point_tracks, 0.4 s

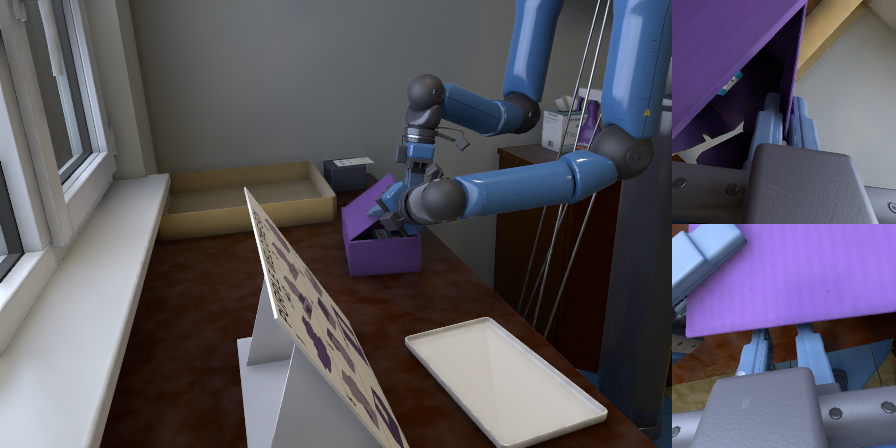R 159 -48 1191, -10 97 20, -3 -21 98, 23. L 85 -19 1165, -45 10 89, -62 -75 -23, 9. Base. Camera 503, -5 -94 -34
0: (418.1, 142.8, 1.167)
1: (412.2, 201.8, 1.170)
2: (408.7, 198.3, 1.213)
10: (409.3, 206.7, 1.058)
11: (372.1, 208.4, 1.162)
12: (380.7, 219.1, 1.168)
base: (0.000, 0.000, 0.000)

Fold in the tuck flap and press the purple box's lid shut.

0: (422.9, 153.7, 1.176)
1: (416.6, 212.2, 1.178)
2: (413.0, 208.4, 1.221)
10: (419.4, 219.7, 1.067)
11: (380.0, 215.9, 1.168)
12: (384.1, 224.3, 1.173)
